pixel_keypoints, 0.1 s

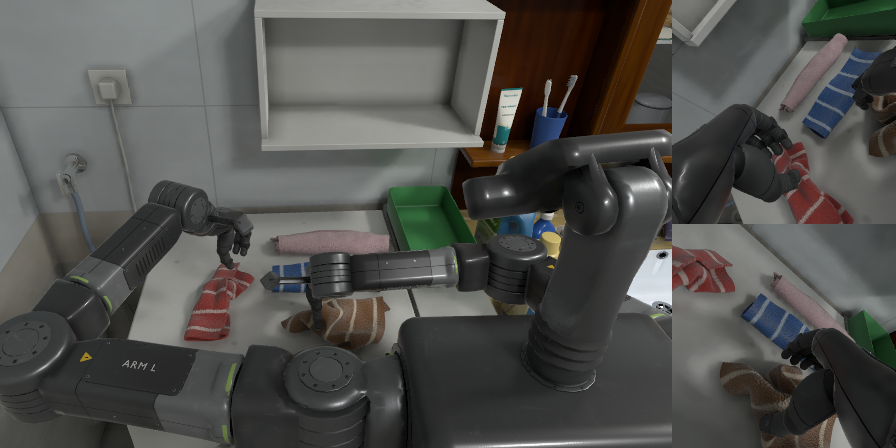R -41 167 1028, -4 77 64, -10 -64 76, 75, tips 15 2 124, 21 91 125, 4 92 125, -13 92 121, -28 94 107. L -196 63 981, 0 77 63, -34 60 -73, 26, tips 15 -26 124, 21 -67 126, 4 -68 125, -12 -68 122, -28 -70 109. Base. Camera 786, 3 -82 -58

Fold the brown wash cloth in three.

R483541484484635482481579488t499499500i500500500m500500500r500500500l500500500 L391474500392560498406534502t500501500i500499500m500499500r500500500l500500500 B500500500
